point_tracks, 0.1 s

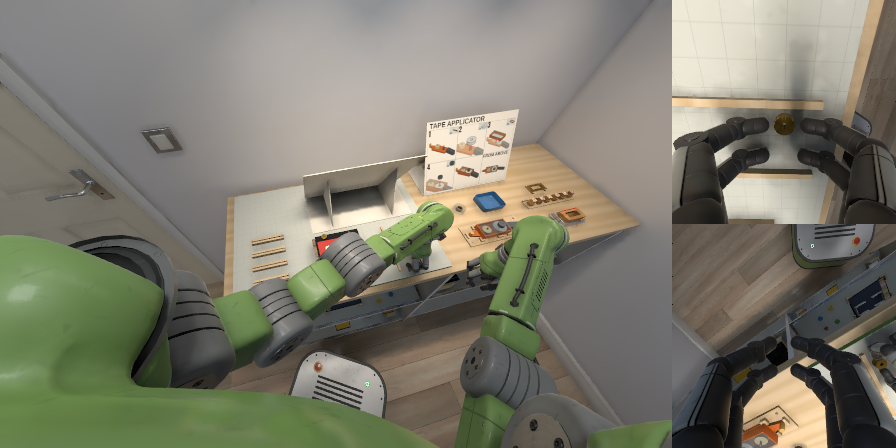R 435 172 684, 0 58 81, -94 -28 20, 15, tips 19 -15 146, 18 16 147, -18 15 147, -18 -16 146. L 266 129 814, -1 58 81, 24 79 -57, 30, tips 19 23 131, 18 -23 130, -18 -23 130, -18 23 130. Base. Head 16 54. Camera 749, 0 -58 -81
0: (501.4, 262.0, 0.586)
1: (483.7, 281.2, 0.680)
2: (471.6, 277.5, 0.687)
3: (0.019, -0.015, 0.146)
4: (0.018, 0.016, 0.147)
5: (-0.018, 0.015, 0.147)
6: (-0.018, -0.016, 0.146)
10: (418.4, 241.4, 0.717)
11: (411.2, 264.6, 0.800)
12: (405.3, 252.6, 0.828)
13: (0.019, 0.023, 0.131)
14: (0.018, -0.023, 0.130)
15: (-0.018, -0.023, 0.130)
16: (-0.018, 0.023, 0.130)
base: (0.000, 0.000, 0.000)
head: (0.285, 0.950)

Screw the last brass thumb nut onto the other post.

0: (501.4, 262.1, 0.586)
1: (483.7, 281.3, 0.680)
2: (471.6, 277.6, 0.687)
4: (0.018, 0.015, 0.146)
5: (-0.018, 0.015, 0.146)
10: (418.4, 241.3, 0.717)
11: (411.3, 264.4, 0.800)
12: (405.5, 252.5, 0.828)
13: (0.019, 0.023, 0.130)
14: (0.018, -0.022, 0.130)
